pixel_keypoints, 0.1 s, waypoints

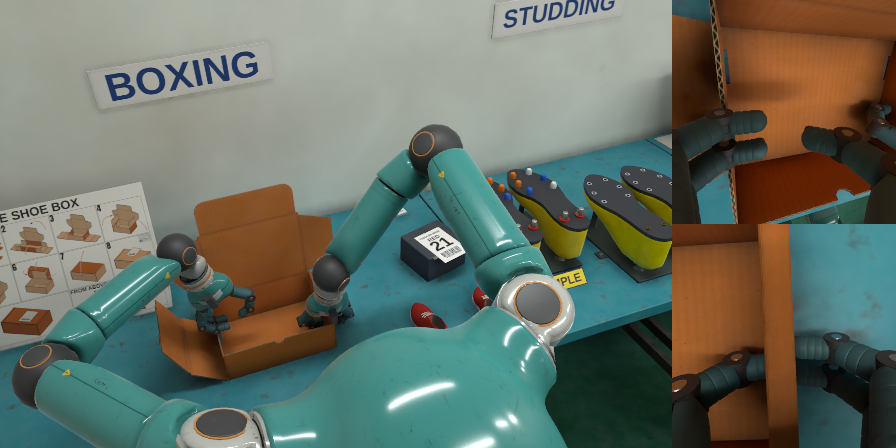R -27 220 1289, -8 54 84, 94 -23 24, 5, tips 0 -10 126, 12 12 129, -12 12 129. L -211 202 1214, 33 64 69, 88 -47 1, 24, tips 0 21 130, 12 -20 131, -12 -19 130. Base. Camera 949, -6 -80 -59

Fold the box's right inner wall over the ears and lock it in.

R490618505482653505494648506t500499500i500501500m500501500 L371595502409633501389651501t500500499i500501500m500498501 B500500501
